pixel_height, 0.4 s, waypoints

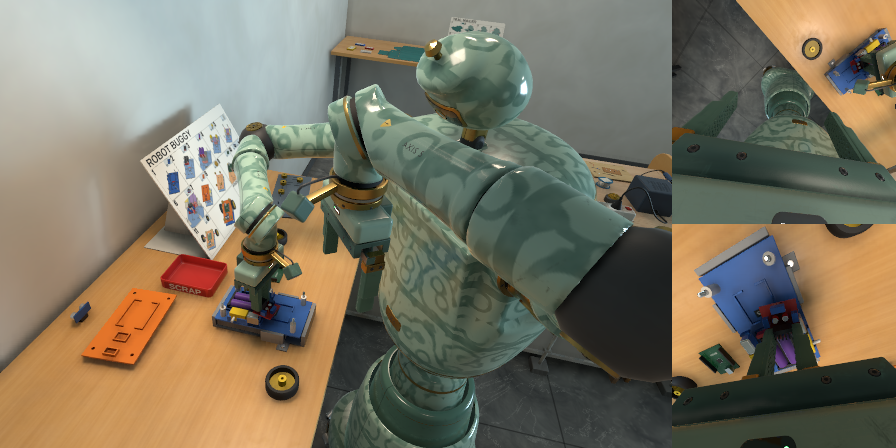R -103 642 617, -1 100 0, -39 0 -92, 22. L 47 378 426, 0 100 0, -37 0 93, 110. Base. Camera 728, 5 57 82, 100 -9 0

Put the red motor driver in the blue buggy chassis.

R259299086500500500478 L345271350 B487478529
